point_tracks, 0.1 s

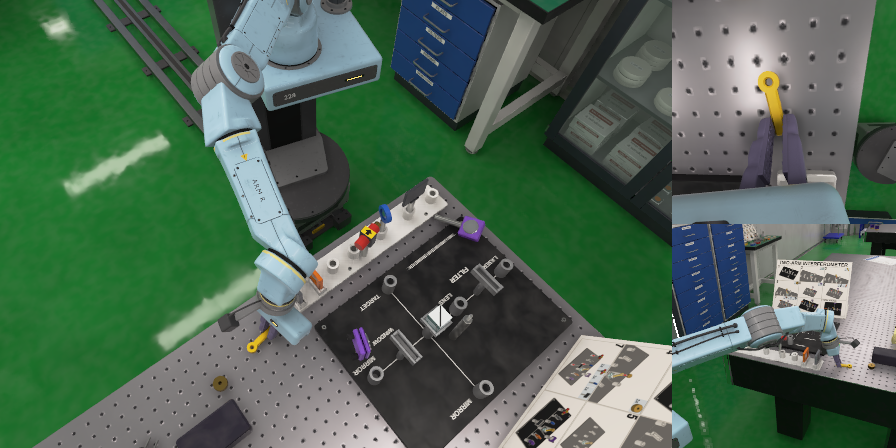R -131 195 869, -27 68 68, -74 -60 31, 11. Camera 860, 3 -50 -87
0: (277.2, 289.2, 0.788)
1: (271.3, 331.6, 0.865)
2: (260.1, 320.8, 0.874)

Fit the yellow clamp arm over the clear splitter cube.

0: (276.4, 287.1, 0.783)
1: (270.6, 329.0, 0.861)
2: (262.6, 322.5, 0.867)
